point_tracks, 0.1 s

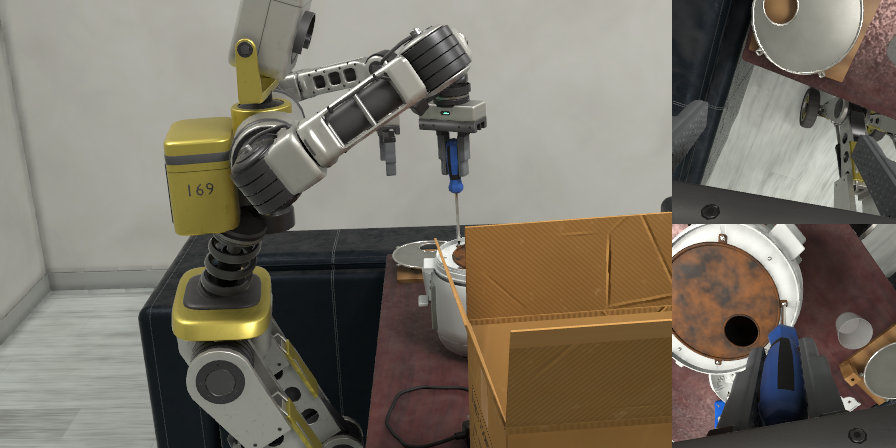R 213 -100 1737, 9 94 32, -82 -11 56, 24. L 112 -134 2094, 7 94 33, 6 33 -94, 110. Base. Camera 817, -7 -94 -33
0: (450.4, 101.4, 1.698)
1: (465.0, 168.2, 1.725)
2: (443.2, 166.2, 1.749)
10: (384.1, 106.7, 2.055)
11: (390.4, 169.5, 2.033)
12: (383.8, 153.4, 2.156)
base: (0.000, 0.000, 0.000)

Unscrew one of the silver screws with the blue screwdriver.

0: (450.0, 104.0, 1.697)
1: (459.6, 169.4, 1.735)
2: (448.3, 170.0, 1.738)
10: (384.3, 106.7, 2.054)
11: (390.5, 169.5, 2.033)
12: (384.0, 153.3, 2.155)
